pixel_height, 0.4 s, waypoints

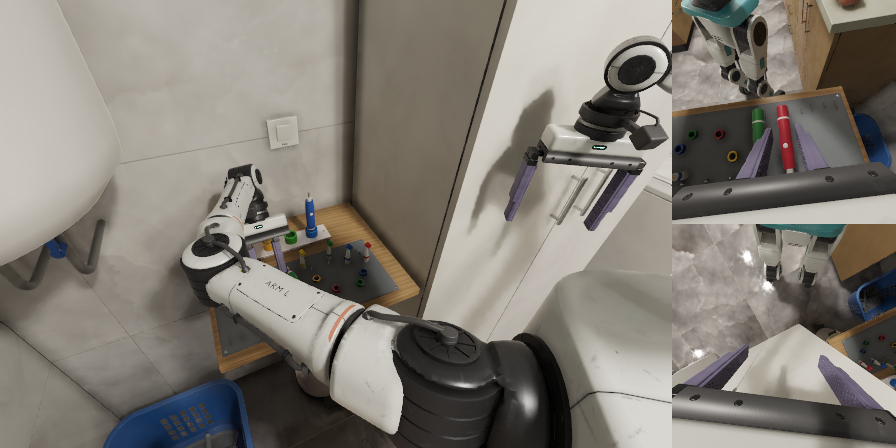R 396 361 452, 0 100 0, -98 0 21, 128. L -147 581 465, 22 84 -49, -91 0 -41, 41. Base. Camera 631, 0 64 77, 100 0 0

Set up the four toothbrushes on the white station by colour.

R549216270 L275295019 B500500500
